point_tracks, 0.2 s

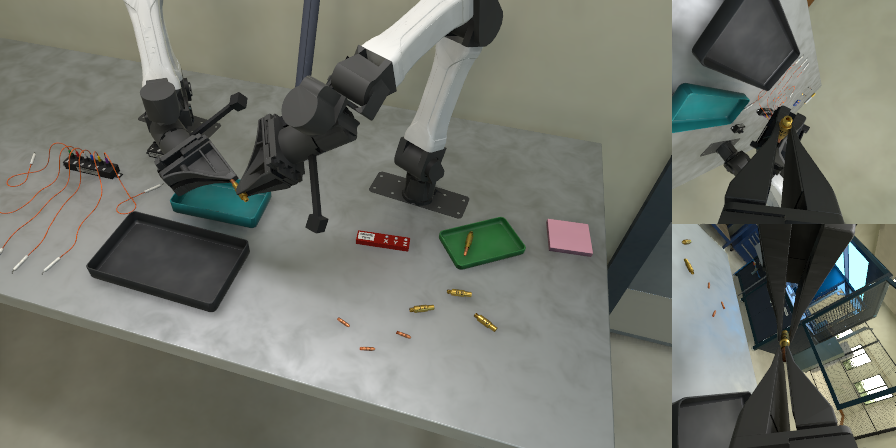R -170 -79 867, 54 63 -55, -27 -49 -83, 5. L -143 -52 840, -85 28 45, -51 -27 -81, 11. Camera 763, 0 -69 -73
0: (200.5, 134.0, 0.934)
1: (233.7, 178.3, 0.878)
2: (227.1, 169.6, 0.857)
10: (307.5, 164.5, 0.786)
11: (237.8, 186.5, 0.827)
12: (250.5, 192.7, 0.852)

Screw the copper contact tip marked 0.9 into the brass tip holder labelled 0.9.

0: (200.9, 134.9, 0.935)
1: (236.0, 183.4, 0.888)
2: (224.5, 166.5, 0.849)
10: (307.5, 164.5, 0.786)
11: (238.7, 186.9, 0.829)
12: (249.5, 192.1, 0.850)
